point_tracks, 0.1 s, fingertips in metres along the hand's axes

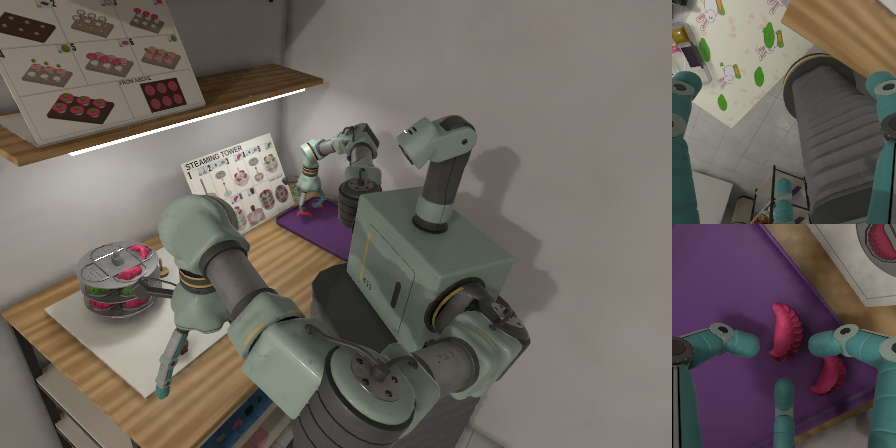R -116 -65 1649, -13 83 54, 31 -49 82, 45, tips 0 -30 132, 27 15 133, -26 16 133. L -197 199 650, -12 83 55, -43 -54 72, 142, tips 0 82 147, 71 -41 147, -71 -41 147. Base. Camera 1721, 13 -83 -55
0: (308.3, 179.3, 1.584)
1: (302.2, 210.3, 1.623)
2: (308.4, 202.7, 1.676)
3 thumb: (0.000, -0.030, 0.132)
4 index: (0.027, 0.015, 0.133)
5 middle: (-0.026, 0.016, 0.133)
10: (203.6, 295.0, 0.585)
11: (196.9, 315.3, 0.709)
12: (219.7, 395.9, 0.592)
13 thumb: (0.000, 0.082, 0.147)
14 index: (0.071, -0.041, 0.147)
15 middle: (-0.071, -0.041, 0.147)
base: (0.000, 0.000, 0.000)

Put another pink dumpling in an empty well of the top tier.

0: (308.9, 181.1, 1.596)
1: (303.2, 211.8, 1.635)
2: (309.1, 204.1, 1.688)
3 thumb: (0.000, -0.031, 0.132)
10: (203.3, 295.2, 0.584)
11: (196.7, 315.5, 0.708)
12: (219.5, 396.2, 0.592)
